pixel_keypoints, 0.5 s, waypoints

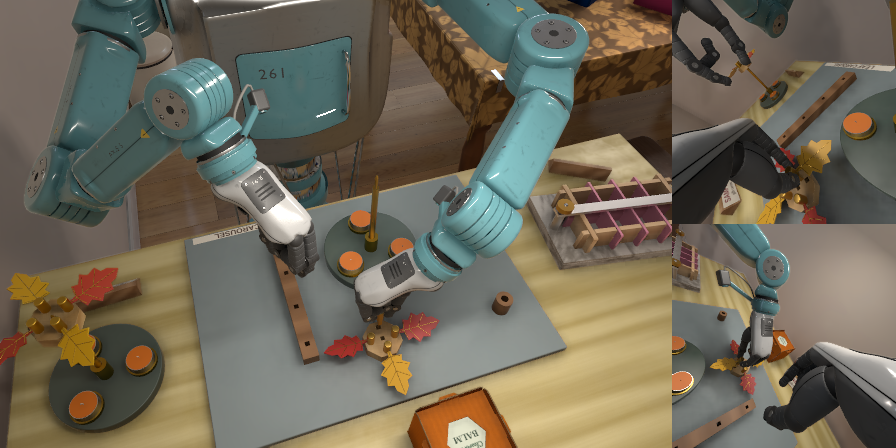R -60 41 616, 1 62 78, 72 53 -43, 20, tips 15 22 125, 16 71 125, 6 44 74. L 63 127 711, 1 62 79, 96 -21 16, 1, tips 15 -35 124, 16 -56 126, 7 -45 63. Base. Camera 715, -1 -62 -78

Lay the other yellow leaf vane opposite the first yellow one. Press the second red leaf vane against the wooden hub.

R437454505437539503457563507t500499500i500500500m500499500 L549569511547634510537637511t501490497i502510497m500500500 B500500500
